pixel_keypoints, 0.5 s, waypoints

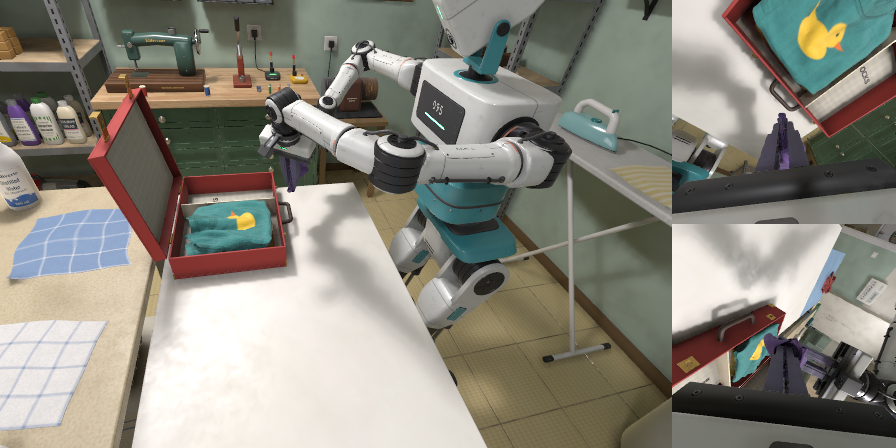R -112 -154 983, -31 81 -49, 33 -39 -86, 4. L -122 -122 974, -4 51 86, -94 -31 14, 11. Base. Camera 681, 7 -77 -63

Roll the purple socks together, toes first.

R474372500457422506460411493 L452389501452431500460435501
